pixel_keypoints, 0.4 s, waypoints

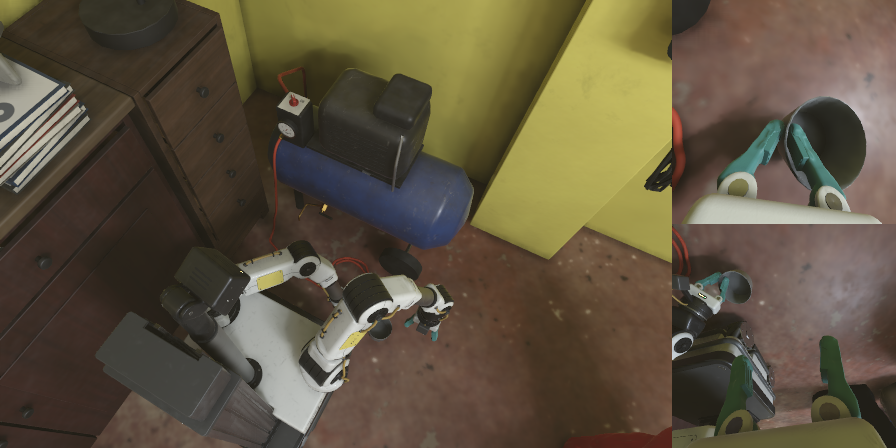R 256 317 1365, -9 60 80, 88 42 -22, 72. L 148 343 1674, 62 34 71, 16 83 -54, 2. Camera 1722, 0 -48 -88

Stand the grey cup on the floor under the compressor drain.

R594629500570645500598666500 L496587529514591537513588533
